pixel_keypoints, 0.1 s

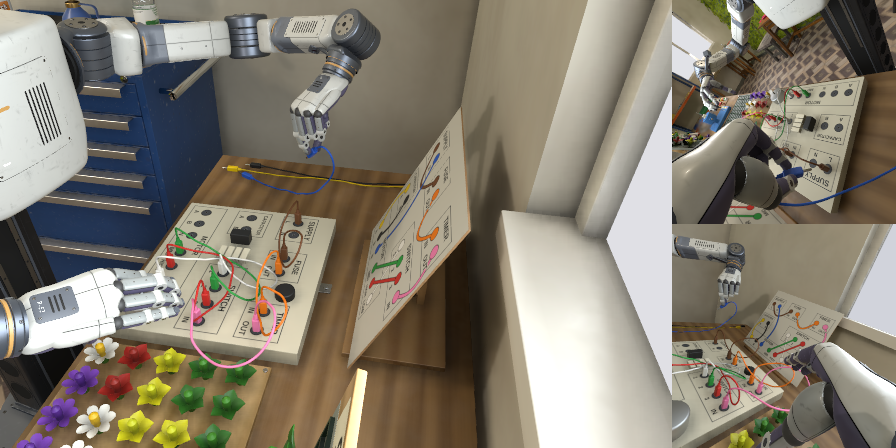R -260 109 639, 21 36 91, 84 -54 2, 96, tips 15 -12 123, 21 106 124, 4 106 125, -13 107 122, -28 104 102. L -46 -150 987, 3 88 48, 76 -33 56, 0, tips 16 -36 124, 16 -57 125, 7 -45 62, -11 -43 56, -22 -42 51. Base. Camera 661, 2 -80 -60

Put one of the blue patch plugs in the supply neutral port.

R227593500t500500500i500500500r500500500 L463294510472390477462391480t504473487i506528486m500500500r500500500l500500500 B500500500
